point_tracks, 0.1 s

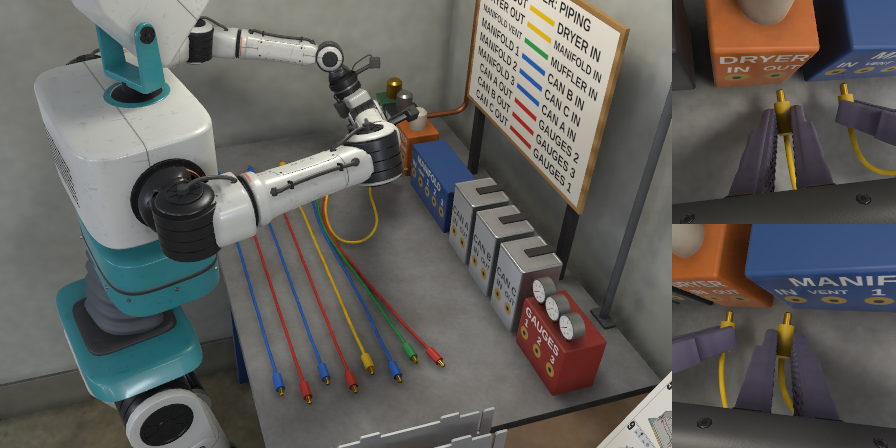R 134 -125 1641, 28 32 91, 25 89 -39, 14. L 111 -172 1701, 49 79 37, 26 28 -92, 14. Base. Camera 1815, 0 -79 -61
0: (381.9, 146.7, 1.533)
1: (391.2, 162.1, 1.648)
2: (395.4, 174.9, 1.635)
10: (357.8, 107.9, 1.656)
11: (384.1, 152.1, 1.685)
12: (379.4, 149.5, 1.717)
base: (0.000, 0.000, 0.000)

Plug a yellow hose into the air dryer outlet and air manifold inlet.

0: (385.0, 150.4, 1.539)
1: (394.9, 168.2, 1.652)
2: (397.3, 175.7, 1.644)
10: (361.3, 110.5, 1.664)
11: (385.9, 154.3, 1.699)
12: (383.1, 152.7, 1.718)
base: (0.000, 0.000, 0.001)
